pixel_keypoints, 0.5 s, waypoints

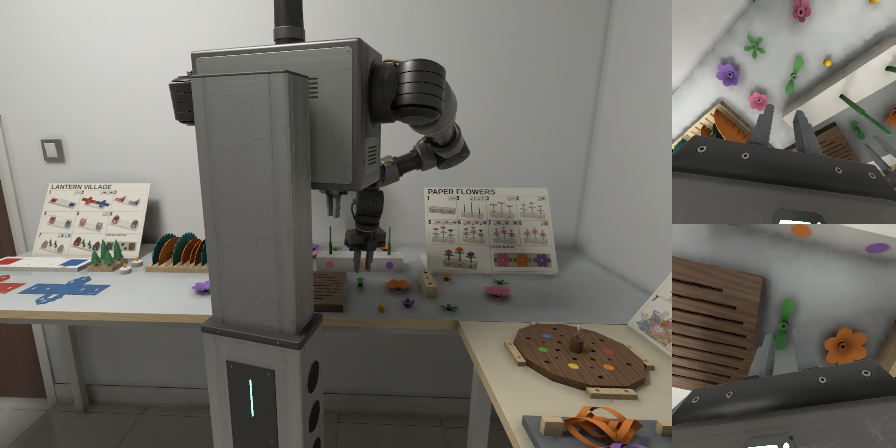R 78 129 1169, -7 91 42, 93 -9 35, 26. L -9 -38 1410, 0 97 23, 59 18 -79, 28. Base. Camera 474, -1 -97 -24

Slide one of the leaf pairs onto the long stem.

R529509500 L504483518508534518502528519 B500500500
